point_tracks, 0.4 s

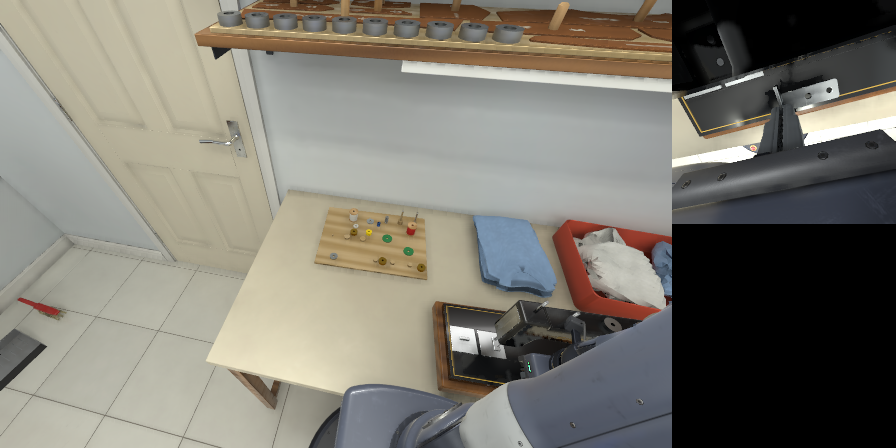R 409 325 590, 2 55 84, 99 12 -10, 3. Base. Camera 766, 0 -67 -74
0: (566.8, 370.8, 0.489)
1: (523.0, 376.0, 0.591)
2: (534.4, 377.9, 0.588)
base: (0.000, 0.000, 0.000)

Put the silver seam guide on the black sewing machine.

0: (566.9, 370.8, 0.491)
1: (524.0, 376.0, 0.592)
2: (534.1, 377.7, 0.590)
